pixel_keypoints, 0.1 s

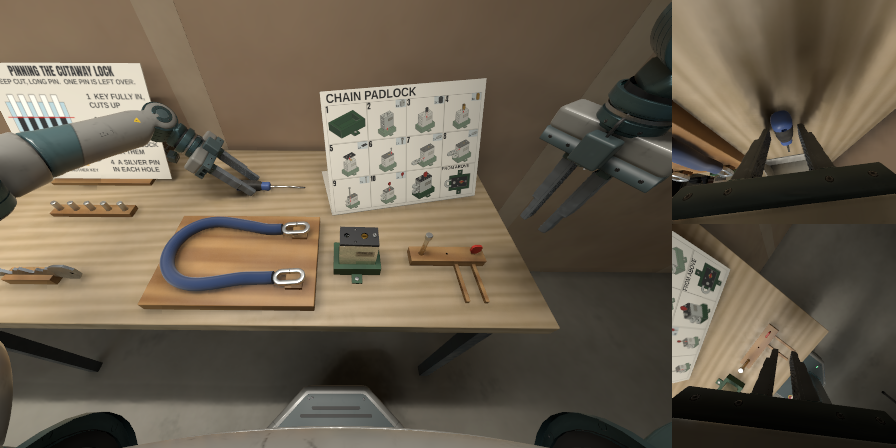R 338 -11 421, 0 64 77, 49 67 -56, 22. L -246 -117 745, 67 47 57, -2 -76 65, 50. Base. Head 0 50. Camera 519, 0 -64 -77

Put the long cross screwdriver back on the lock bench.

R758398500690477500713502500 L384392477417427499412450499 B500500500
